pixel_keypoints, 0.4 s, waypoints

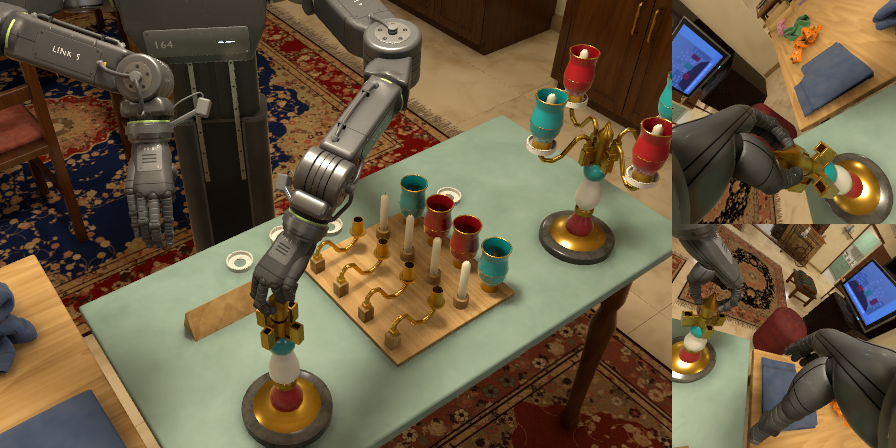R -247 -9 1092, 1 74 67, 9 67 -74, 81, tips 13 -10 103, 18 89 104, 3 90 105, -11 90 102, -24 88 86. L -85 110 1088, 2 74 68, 66 -52 54, 23, tips 13 -21 104, 20 -56 104, 6 -57 104, -9 -36 47, -18 -36 42. Base. Camera 1090, -1 -74 -67

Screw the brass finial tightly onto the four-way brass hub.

R319393499335458500330525500 L436525503447597506435630498t499502500i500497500m500498500r500501501l501501501 B500500500
